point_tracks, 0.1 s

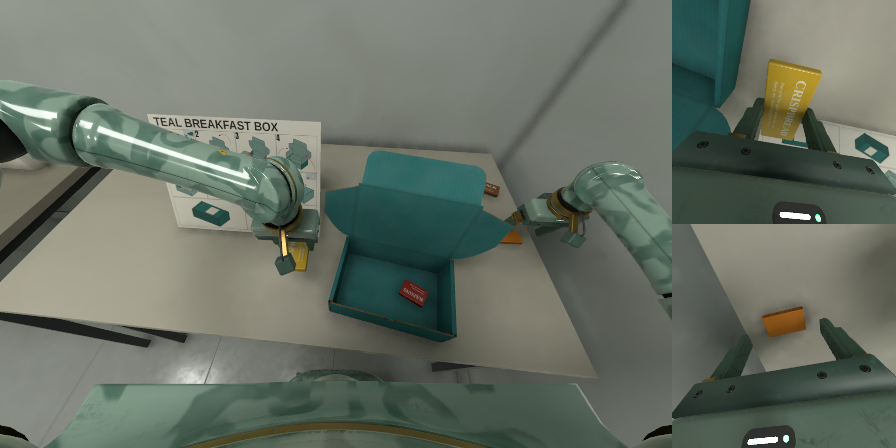R 492 18 597, 0 44 90, -100 -5 2, 95. L -86 44 489, 2 44 90, -100 -5 4, 53. Base. Head 0 54. Camera 550, 0 -58 -81
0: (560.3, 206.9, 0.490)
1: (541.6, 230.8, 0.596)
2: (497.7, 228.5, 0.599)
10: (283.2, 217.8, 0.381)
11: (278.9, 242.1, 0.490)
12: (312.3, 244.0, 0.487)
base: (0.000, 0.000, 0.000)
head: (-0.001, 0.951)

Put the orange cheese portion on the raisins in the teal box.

0: (549.6, 212.2, 0.512)
1: (533.9, 234.2, 0.618)
2: (491.4, 232.2, 0.622)
10: (283.2, 217.8, 0.381)
11: (280.0, 242.1, 0.490)
12: (311.1, 243.9, 0.487)
